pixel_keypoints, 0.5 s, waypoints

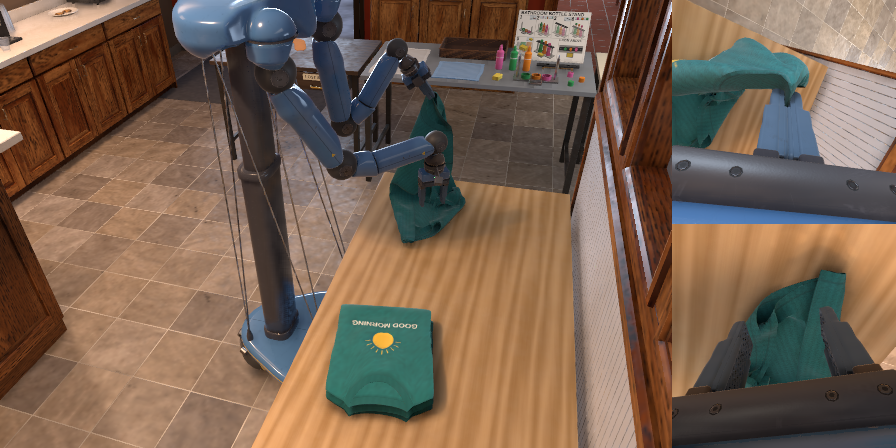R 331 -81 1907, 5 81 58, -98 15 -13, 64. L 350 -481 2055, 61 58 54, 79 -44 -42, 3. Base. Camera 2034, -4 -81 -58

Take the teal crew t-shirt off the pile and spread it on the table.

R572467540585508535559509541 L575271500594304501591307499 B500500500
